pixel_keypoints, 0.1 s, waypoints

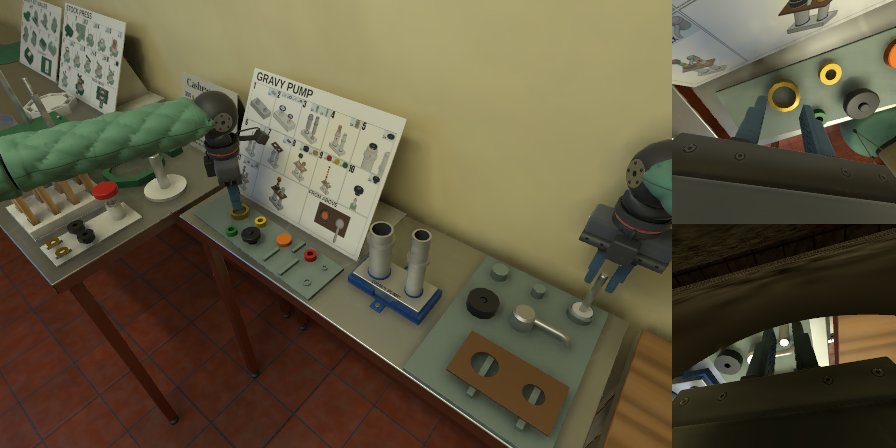R 432 90 662, 3 74 67, 76 42 -49, 21. L -228 -60 930, 3 73 68, 27 65 -71, 40. Base. Camera 637, -3 -74 -68

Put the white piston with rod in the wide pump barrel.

R797500499754575495772587504 L389393500401472500399448500 B500500500
